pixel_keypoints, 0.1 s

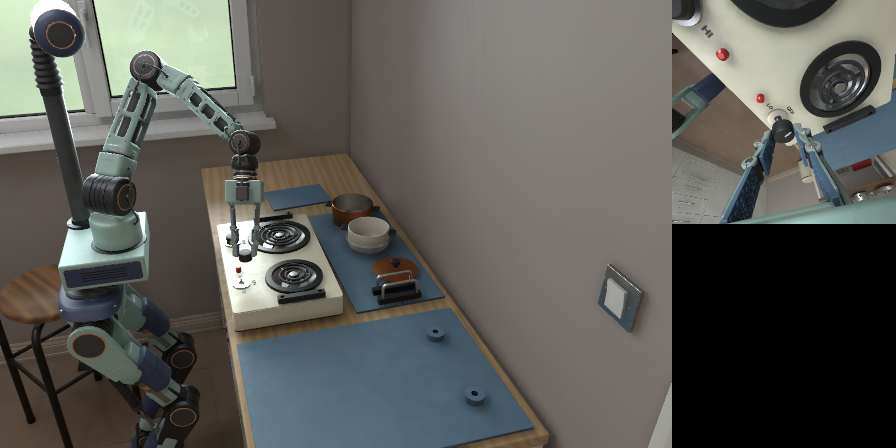R -243 66 1609, 0 100 3, 100 0 -2, 34. Base. Camera 1009, 0 -87 -49

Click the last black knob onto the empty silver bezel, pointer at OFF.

R409480491398546493413548490 B500500500
